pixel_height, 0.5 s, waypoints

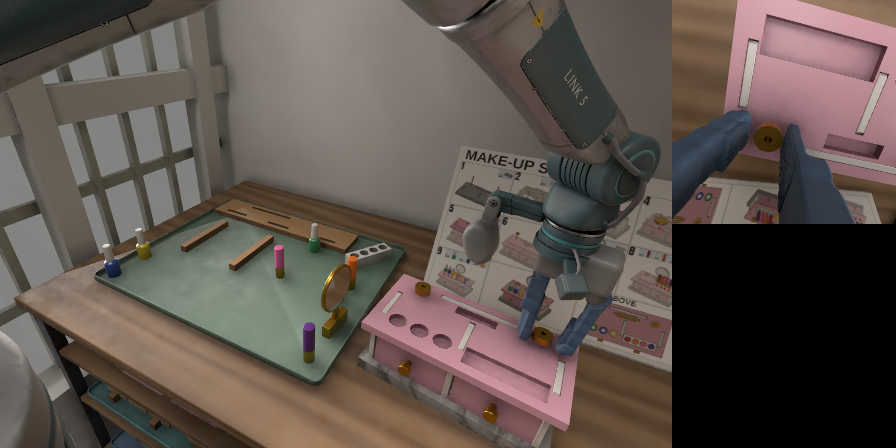R 289 374 381, 1 100 1, -79 0 61, 32. Base. Camera 483, 2 49 87, 100 -4 0

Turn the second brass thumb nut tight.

R536338110499362499500
